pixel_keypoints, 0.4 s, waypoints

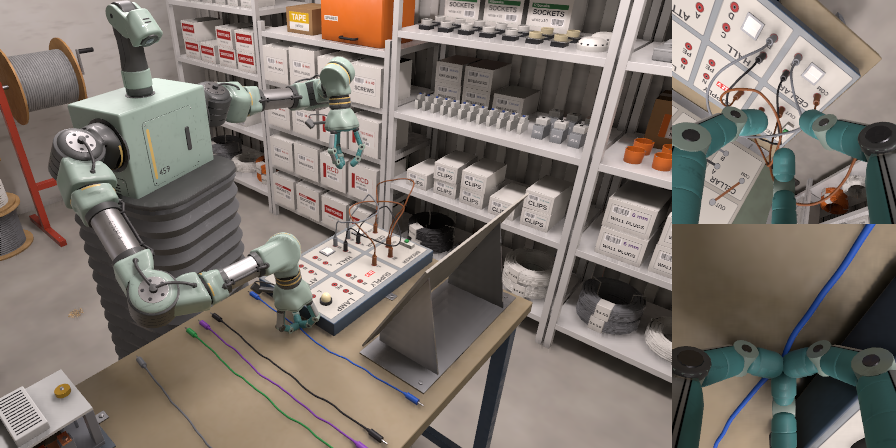R -90 250 1238, 11 80 59, 70 -48 53, 0, tips 0 -9 133, 7 4 134, -6 4 134. L 25 -174 1420, 9 95 28, -37 -23 90, 28, tips 0 22 147, 19 -11 146, -19 -11 146. Base. Camera 841, -1 -86 -50

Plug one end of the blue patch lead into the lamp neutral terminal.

R455590495460648494466641494t500506496i490494493m509495492 L504334494504397502513401487t500511500i509495501m490494501 B500500500
